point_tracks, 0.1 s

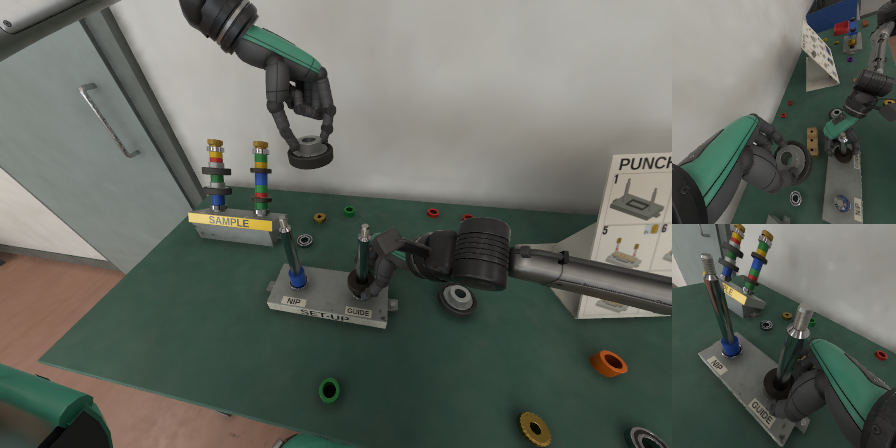R 50 101 425, -40 72 56, -16 -66 73, 33, tips 16 12 124, 16 74 125, 7 45 63, -10 43 56, -22 42 51. L -40 -129 336, 13 84 52, -89 33 -31, 19, tips 16 -22 124, 16 -69 125, 7 -45 63, -10 -43 56, -22 -42 51. Base. Head 13 33. Camera 444, -4 -74 -67
0: (396.1, 232.1, 0.357)
1: (364.8, 288.6, 0.406)
2: (357.9, 265.2, 0.445)
3: (0.016, 0.012, 0.124)
4: (0.016, 0.074, 0.125)
5: (0.007, 0.045, 0.063)
6: (-0.010, 0.043, 0.056)
7: (-0.022, 0.042, 0.051)
10: (289.5, 34.2, 0.273)
11: (295.8, 139.7, 0.330)
12: (320.2, 134.2, 0.342)
13: (0.016, -0.022, 0.124)
14: (0.016, -0.069, 0.125)
15: (0.007, -0.045, 0.063)
16: (-0.010, -0.043, 0.056)
17: (-0.022, -0.042, 0.051)
base: (0.000, 0.000, 0.000)
head: (0.231, 0.578)

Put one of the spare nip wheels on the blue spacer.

0: (396.2, 232.0, 0.357)
1: (363.8, 284.9, 0.411)
2: (358.8, 268.1, 0.439)
3: (0.017, 0.030, 0.122)
4: (0.017, 0.057, 0.122)
6: (-0.011, 0.042, 0.056)
10: (289.4, 33.2, 0.272)
11: (300.6, 138.0, 0.331)
12: (315.5, 134.6, 0.339)
13: (0.018, -0.039, 0.120)
14: (0.018, -0.053, 0.121)
15: (0.007, -0.045, 0.062)
16: (-0.010, -0.044, 0.056)
